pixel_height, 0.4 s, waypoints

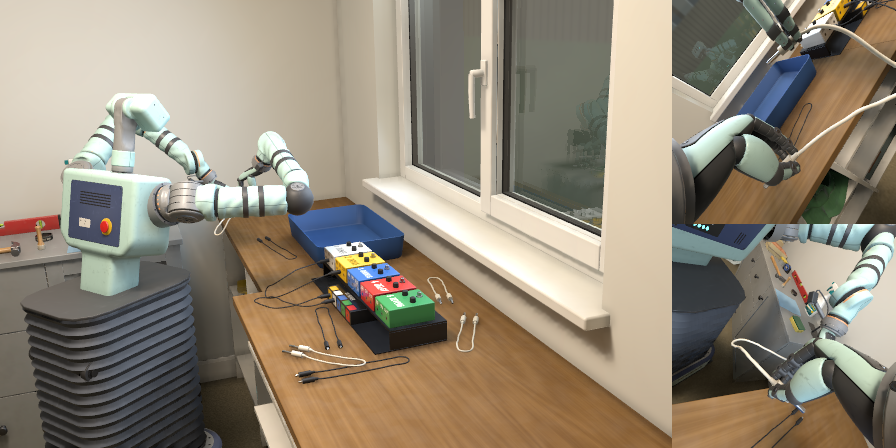R -312 579 2266, 0 100 -1, -88 0 48, 6, tips 12 28 106, 20 45 106, 6 49 106. L -406 650 2385, 0 100 -1, -100 0 -3, 7, tips 13 -28 104, 21 -45 105, 6 -49 105. Base. Camera 804, -2 29 96, 100 5 0

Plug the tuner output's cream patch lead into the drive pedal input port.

R248198226501500500494t503524491i498488496m499488494 L226211156501500500493t502482493i498508497m499509496 B459476392
